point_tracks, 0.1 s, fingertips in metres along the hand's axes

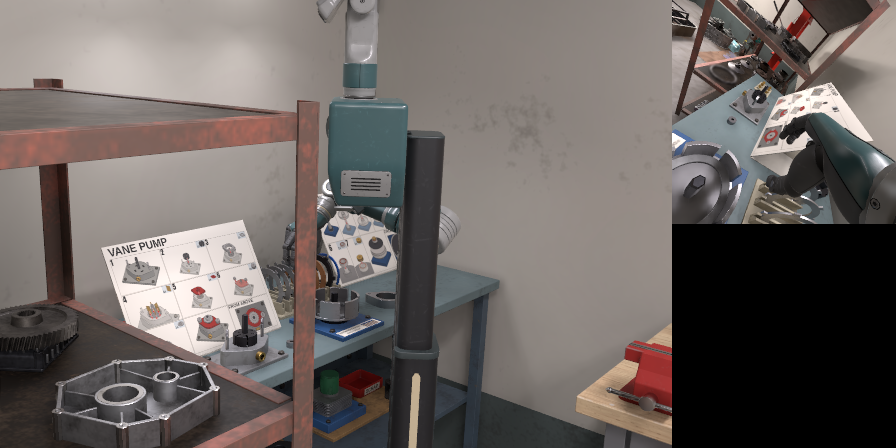R -93 100 1942, -21 98 4, -62 -10 -78, 59, tips 15 10 124, 23 84 126, 6 83 125, -10 40 66, -21 39 59. Base. Camera 706, 3 -97 -23
0: (309.1, 216.5, 1.937)
1: (309.2, 261.8, 1.972)
2: (289.7, 260.1, 1.911)
3 thumb: (0.015, 0.010, 0.124)
4 index: (0.023, 0.084, 0.126)
5 middle: (0.006, 0.083, 0.125)
6 ring: (-0.010, 0.040, 0.066)
7 little: (-0.021, 0.039, 0.059)
base: (0.000, 0.000, 0.000)

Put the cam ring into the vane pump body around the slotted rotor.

0: (320.4, 211.6, 1.953)
1: (317.2, 255.1, 1.999)
2: (298.8, 254.0, 1.936)
3 thumb: (0.015, 0.009, 0.124)
5 middle: (0.006, 0.084, 0.125)
